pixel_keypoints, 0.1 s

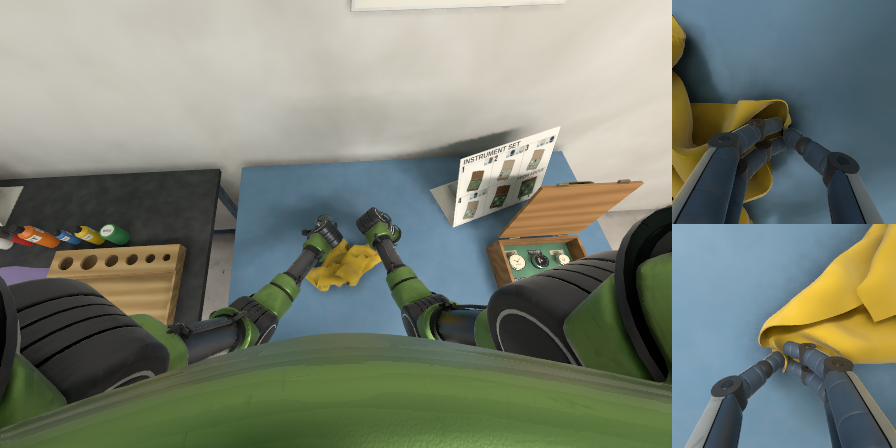R 182 86 1028, 1 41 91, -100 0 1, 0, tips 0 -8 147, 12 7 148, -12 8 147. L -37 60 1040, 0 40 91, -16 -90 40, 0, tips 0 8 145, 12 -10 147, -12 -3 147. Base. Head -4 66. Camera 998, 0 -41 -91

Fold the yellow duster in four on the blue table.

R552511480t500501499i500499499m500493499 L489500480t500480489i500516493m500513492 B500500500
